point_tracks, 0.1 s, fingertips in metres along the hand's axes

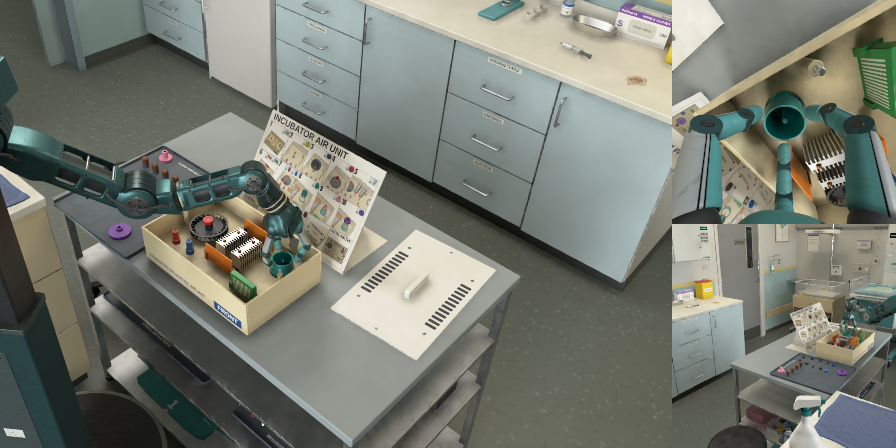R -134 78 1764, -5 76 65, -98 -15 10, 58, tips 0 -37 153, 32 19 153, -32 19 152. Base. Camera 1308, 4 -76 -65
0: (281.9, 217.6, 1.686)
1: (297.0, 256.5, 1.760)
2: (266.9, 251.7, 1.768)
3 thumb: (0.000, -0.037, 0.153)
4 index: (0.032, 0.019, 0.153)
5 middle: (-0.032, 0.019, 0.152)
base: (0.000, 0.000, 0.000)

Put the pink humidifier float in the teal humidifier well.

0: (281.0, 209.1, 1.681)
1: (292.6, 247.7, 1.756)
2: (269.4, 244.3, 1.762)
3 thumb: (0.000, -0.025, 0.153)
4 index: (0.022, 0.013, 0.153)
5 middle: (-0.022, 0.013, 0.152)
